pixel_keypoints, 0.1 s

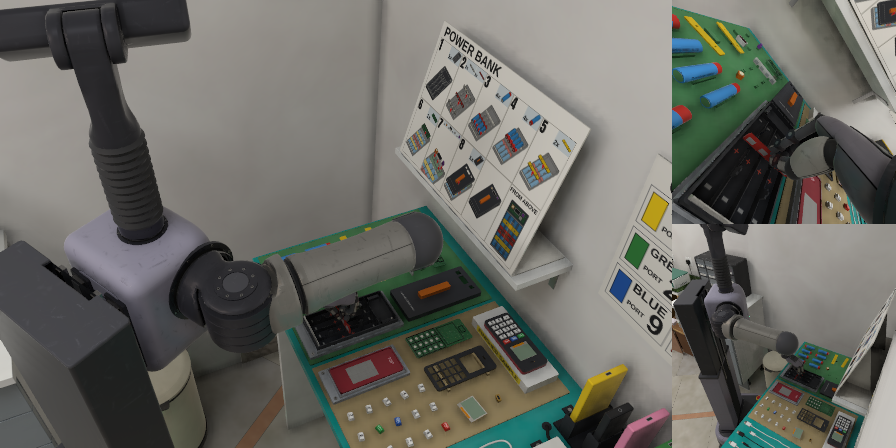R 15 189 1286, 11 71 69, 93 -32 19, 0, tips 12 33 104, 21 41 105, 4 43 105, -9 35 47. Base. Camera 1052, 0 -74 -67

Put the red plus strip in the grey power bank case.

R498579503502637503510632503t502515494i496492496m500492496r500500500 B500500500
